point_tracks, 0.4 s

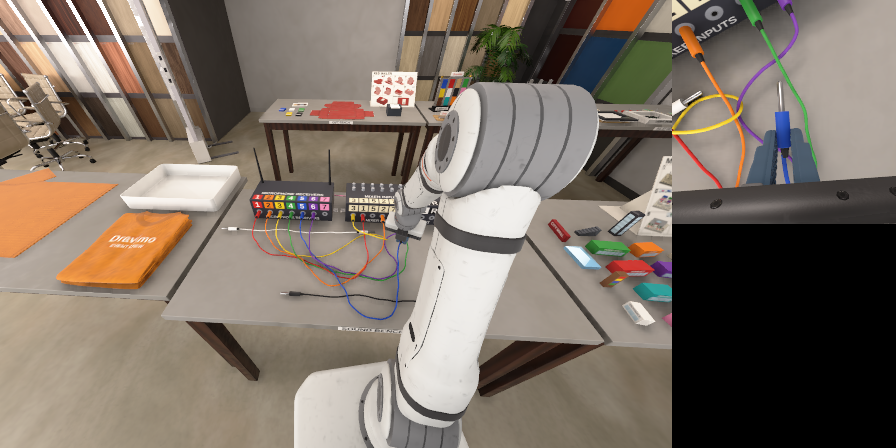R 226 53 768, 15 50 85, 89 30 -33, 13. Base. Camera 1490, 0 -74 -68
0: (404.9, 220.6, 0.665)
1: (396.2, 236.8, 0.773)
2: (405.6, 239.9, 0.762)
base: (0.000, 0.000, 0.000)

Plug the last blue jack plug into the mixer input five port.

0: (386.2, 209.5, 0.700)
1: (378.4, 226.7, 0.807)
2: (384.2, 227.3, 0.804)
